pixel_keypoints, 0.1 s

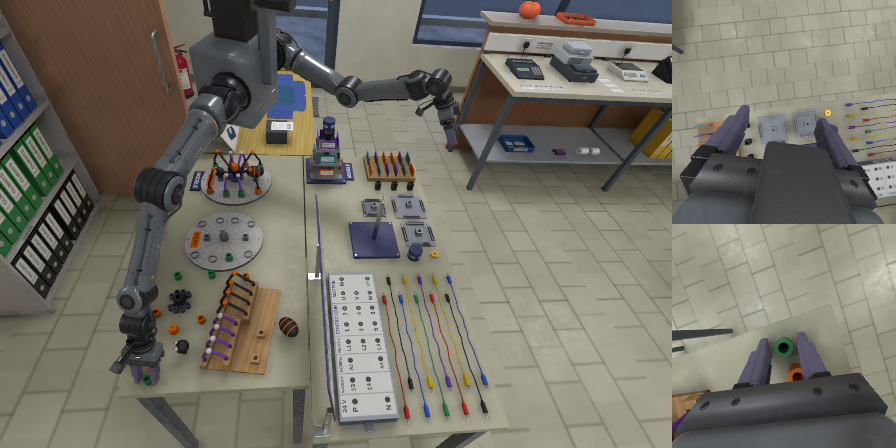R -548 447 1042, -11 90 43, -99 -11 -1, 38. L 430 -333 1325, 42 66 62, -21 74 -64, 94. Base. Camera 1133, 8 -68 -73

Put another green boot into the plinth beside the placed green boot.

R307682501316729500309727500 L607322500 B500500500
